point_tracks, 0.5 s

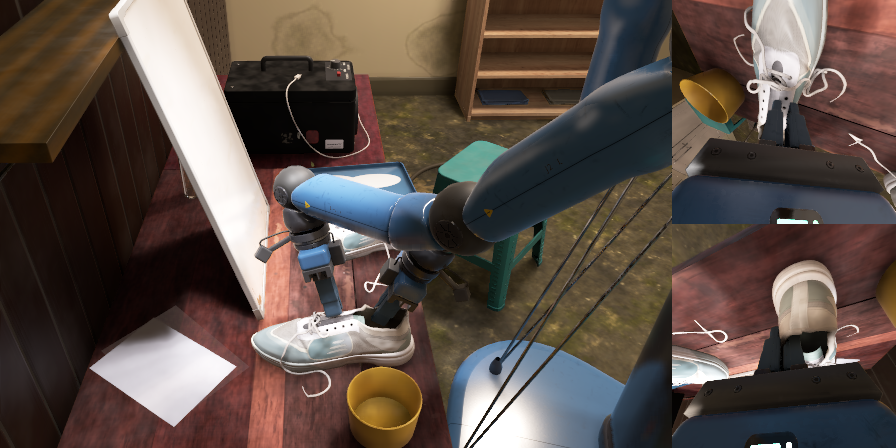R 81 163 1067, -43 70 57, -13 58 -80, 8. L -5 146 1044, 27 92 27, 5 -30 95, 10. Base. Camera 825, 1 -80 -60
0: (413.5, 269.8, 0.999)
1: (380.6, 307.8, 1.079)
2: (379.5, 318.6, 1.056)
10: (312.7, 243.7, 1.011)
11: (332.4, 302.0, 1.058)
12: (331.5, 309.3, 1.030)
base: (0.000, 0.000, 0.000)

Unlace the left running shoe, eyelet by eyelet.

0: (413.3, 270.8, 1.002)
1: (380.5, 310.1, 1.078)
2: (379.8, 317.9, 1.062)
10: (298.8, 248.1, 1.016)
11: (319.1, 305.9, 1.064)
12: (317.8, 313.3, 1.035)
